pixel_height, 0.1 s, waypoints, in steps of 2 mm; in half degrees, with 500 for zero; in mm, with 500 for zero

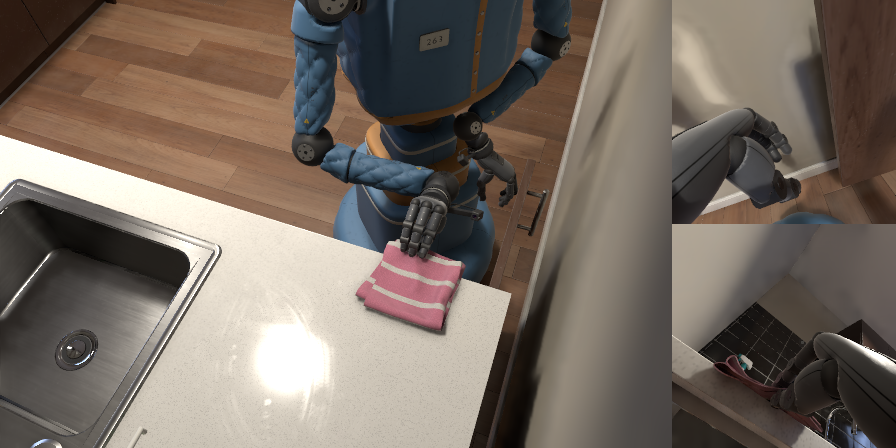R 80 892 541, -39 16 -91, -6 -99 -15, 0, tips 16 35 125, 24 51 125, 6 50 126, -13 47 121. L 316 1227 898, -11 97 -22, -96 -5 26, 33, tips 17 -22 124, 26 -71 125, 6 -71 125, -15 -72 121. Camera 1817, -7 82 56, 100 8 0

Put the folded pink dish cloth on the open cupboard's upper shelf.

R420230488499500501500t502519494i499493497m500494497r500501500 L492197295500500500499t500500500i500499500m500500500r500501500
